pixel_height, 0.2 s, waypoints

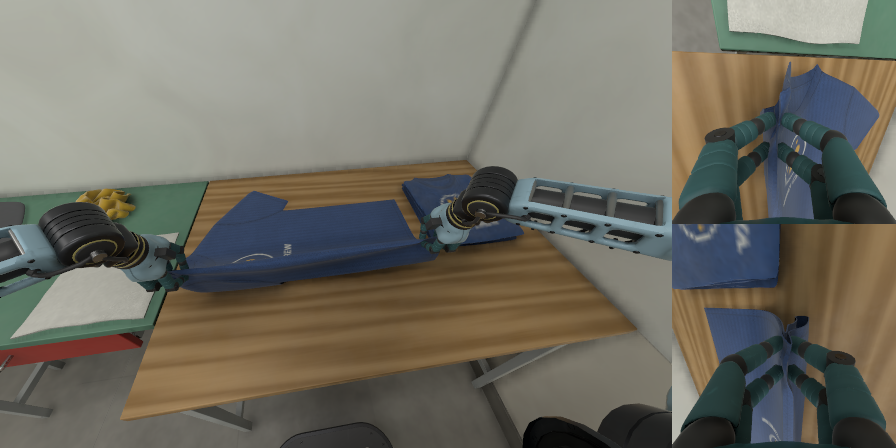R 235 445 387, -5 92 38, 13 38 -92, 0, tips 19 -6 131, 19 10 131, -19 9 132, -19 -7 131. L -353 445 299, -6 93 37, -13 -38 92, 2, tips 18 4 130, 19 -15 130, -19 -20 129, -19 -3 128. Base. Camera 577, 0 71 70, 100 0 0

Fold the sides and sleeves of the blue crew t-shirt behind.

R430243121501500500500t500524485i500467477m500465475r500534476 L177273121501500500498t500479487i500533481m500527487r500477482 B500500500
